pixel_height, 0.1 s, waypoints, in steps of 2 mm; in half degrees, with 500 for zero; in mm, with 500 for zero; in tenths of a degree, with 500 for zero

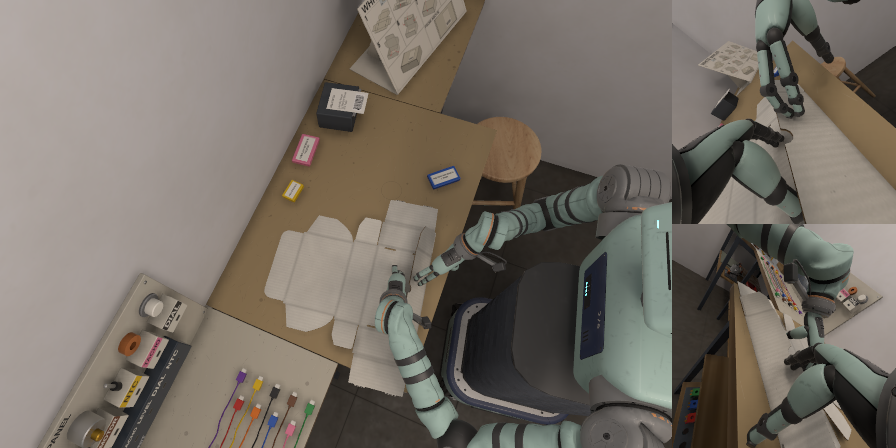R 177 1111 294, -12 99 -4, -91 -13 -40, 81, tips 13 -10 103, 18 89 104, 3 93 105. L 75 1144 263, 0 100 4, -8 4 -100, 81, tips 13 10 102, 17 -88 105, 3 -90 106. Base. Camera 1977, -7 93 37, 100 8 0

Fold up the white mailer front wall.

R445272435500482498500t500500500i500500500m499504499 L396290411498501499491t500497501i500499499m501499501 B500500500
